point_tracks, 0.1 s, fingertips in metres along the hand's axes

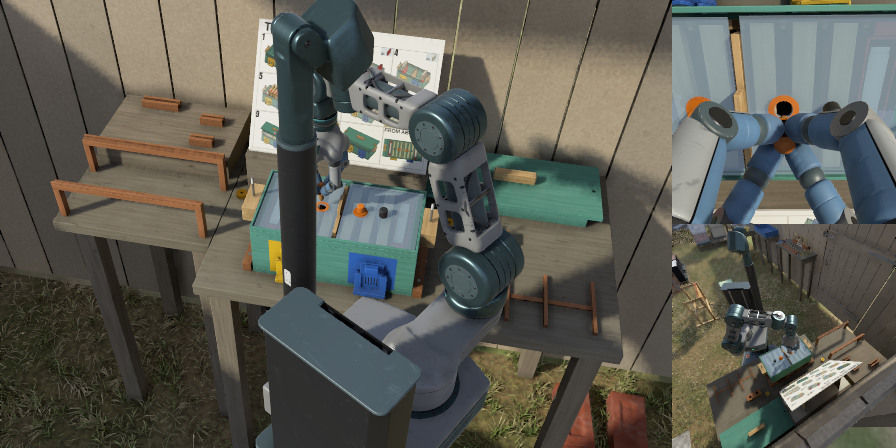R -30 -81 1536, -2 71 71, -55 -59 58, 9, tips 0 -14 156, 14 0 156, 0 14 156, -14 0 156. Base. Camera 1223, 2 -71 -70
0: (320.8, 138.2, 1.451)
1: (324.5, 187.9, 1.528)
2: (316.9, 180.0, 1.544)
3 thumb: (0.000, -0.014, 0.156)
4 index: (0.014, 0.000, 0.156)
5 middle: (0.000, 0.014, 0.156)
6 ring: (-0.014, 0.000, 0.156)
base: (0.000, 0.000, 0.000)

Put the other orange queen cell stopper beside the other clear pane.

0: (321.2, 142.8, 1.460)
1: (323.6, 190.8, 1.539)
2: (318.3, 185.4, 1.551)
3 thumb: (0.000, 0.010, 0.141)
4 index: (-0.021, 0.000, 0.129)
5 middle: (0.000, -0.022, 0.128)
6 ring: (0.021, 0.000, 0.129)
